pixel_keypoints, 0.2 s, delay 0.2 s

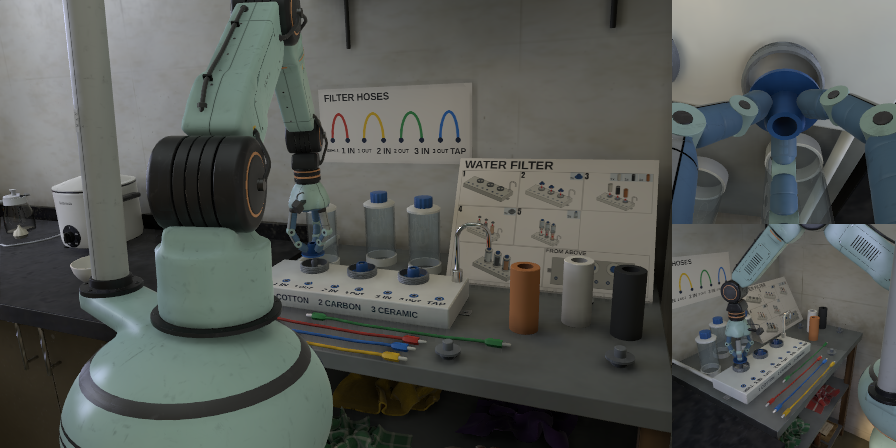R -54 49 1307, 6 96 27, -73 -14 67, 20, tips 0 -17 146, 16 9 146, -16 9 146. Base. Camera 495, -6 -96 -27

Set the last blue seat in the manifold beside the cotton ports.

R473469503481544507474542499t500512494i484491492m516491492 B500500500
